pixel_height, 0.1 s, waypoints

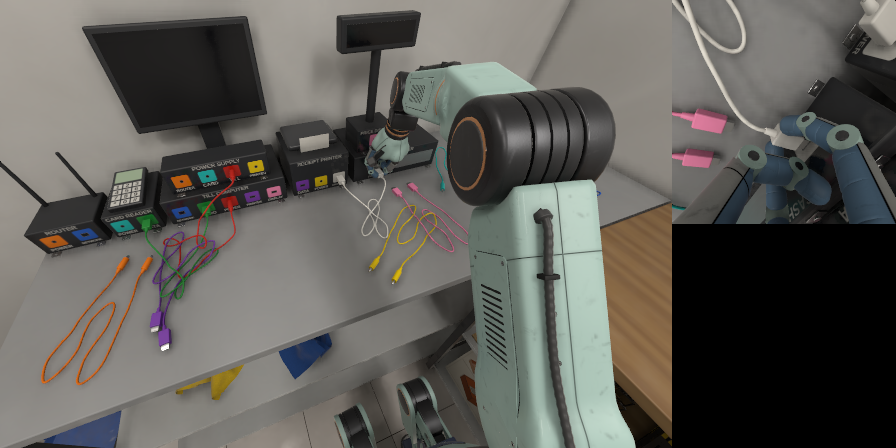R 128 450 625, -11 96 25, -35 -27 89, 22, tips 0 28 102, 14 -3 144, -14 -3 144. Base. Head -21 47. Camera 491, 0 73 68, 100 0 0

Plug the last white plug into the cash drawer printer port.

R378169043505500502486t500498501i476501488m523499487 B500499500 E503500
